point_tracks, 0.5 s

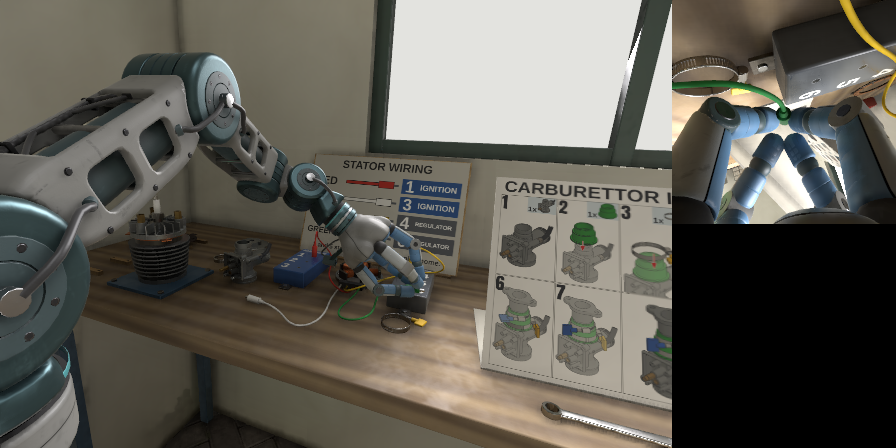R 141 104 619, 76 65 6, 64 -76 13, 13, tips 0 -19 157, 18 0 156, 0 13 154, -13 0 154. Base. Camera 316, 4 -97 -25
0: (362.5, 237.7, 0.612)
1: (406.5, 286.9, 0.617)
2: (417.4, 272.9, 0.621)
3: (0.000, -0.019, 0.157)
4: (0.018, 0.000, 0.156)
5: (0.000, 0.013, 0.154)
6: (-0.013, 0.000, 0.154)
base: (0.000, 0.000, 0.000)

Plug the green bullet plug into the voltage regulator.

0: (362.4, 245.6, 0.624)
1: (406.5, 292.5, 0.629)
2: (415.4, 281.1, 0.633)
3: (0.000, -0.014, 0.155)
4: (0.012, 0.000, 0.153)
5: (0.000, 0.012, 0.154)
6: (-0.012, 0.000, 0.154)
